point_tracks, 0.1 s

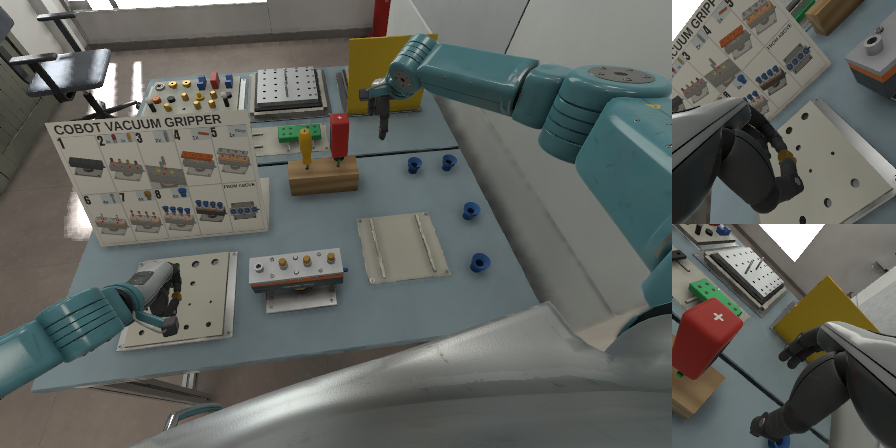R 102 -247 734, -2 56 83, -14 -82 55, 74, tips 15 2 124, 24 91 126, 7 91 125. L -312 144 594, 0 56 83, 13 82 -56, 3, tips 18 -33 106, 18 -59 108, 6 -44 66. Base. Head -17 56. Camera 673, 0 -56 -83
0: (384.6, 72.8, 0.634)
1: (381.5, 133.7, 0.708)
2: (373.1, 108.9, 0.760)
3: (0.015, 0.002, 0.124)
4: (0.024, 0.091, 0.126)
5: (0.007, 0.091, 0.125)
10: (144.4, 270.2, 0.495)
11: (175.1, 302.4, 0.588)
12: (177.1, 291.0, 0.601)
13: (0.018, -0.033, 0.106)
14: (0.018, -0.059, 0.108)
15: (0.006, -0.044, 0.066)
base: (0.000, 0.000, 0.000)
head: (-0.301, 0.977)

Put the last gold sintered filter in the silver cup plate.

0: (384.7, 72.8, 0.634)
1: (381.5, 133.7, 0.708)
2: (373.1, 108.9, 0.760)
3: (0.016, 0.002, 0.124)
4: (0.023, 0.092, 0.126)
10: (172.5, 254.7, 0.493)
11: (199.0, 288.7, 0.586)
12: (200.3, 279.0, 0.598)
13: (0.018, -0.035, 0.105)
14: (0.019, -0.056, 0.107)
head: (-0.298, 0.975)
